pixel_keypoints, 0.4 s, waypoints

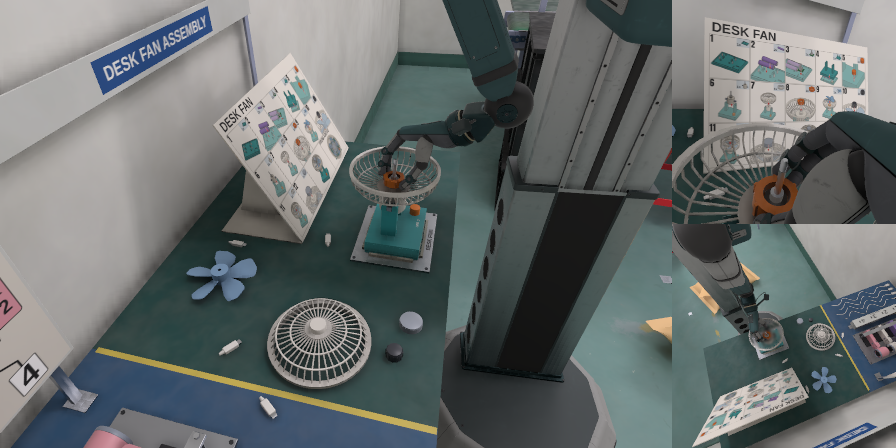R 114 -93 827, -45 82 36, -61 -57 55, 35, tips 14 21 124, 21 73 126, 4 70 125. Base. Camera 608, -4 -78 -63

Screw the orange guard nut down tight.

R594347506566436502550417499t500499500i500500500m500501500 B500500500
